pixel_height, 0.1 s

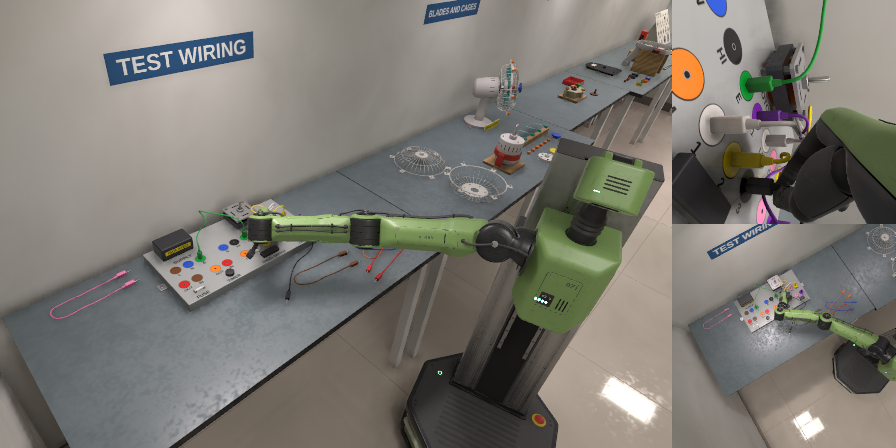R -110 890 1119, 53 68 51, -64 -7 76, 0, tips 14 45 123, 16 54 125, 6 43 64, -10 42 56. Base. Camera 957, 5 61 79, 100 -9 0

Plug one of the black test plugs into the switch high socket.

R276230061499500499500t503517492i504478489m500501501r500501501 B500500500
